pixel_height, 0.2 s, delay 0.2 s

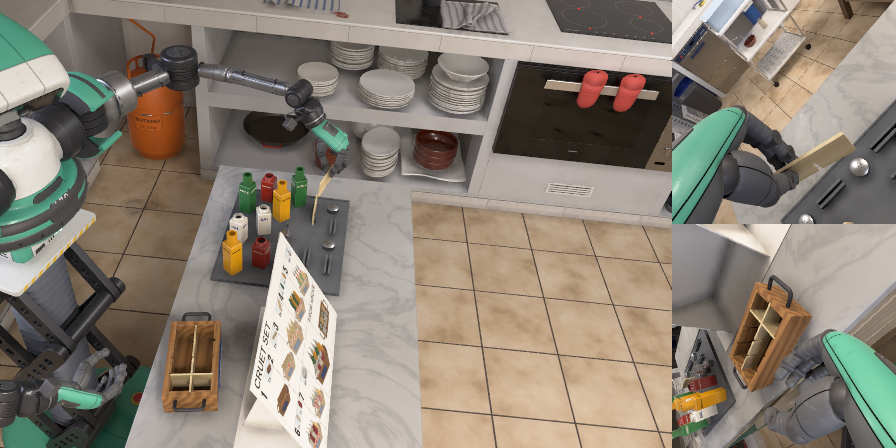R -362 1093 782, 30 7 95, 63 74 -26, 30, tips 15 24 125, 21 70 125, 4 69 125, -12 70 122, -28 72 109. L 73 996 1353, 2 100 0, -94 1 35, 0, tips 15 -38 124, 24 -52 126, 7 -52 125, -10 -42 57, -22 -42 51. Base. Camera 1232, 6 66 75, 100 -9 0

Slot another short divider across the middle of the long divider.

R111361139500500500501t500500500m500500500r500500500l500499500 L312178269499519500500t502479492i498511496m499510495r500499499l500500500 B500500500
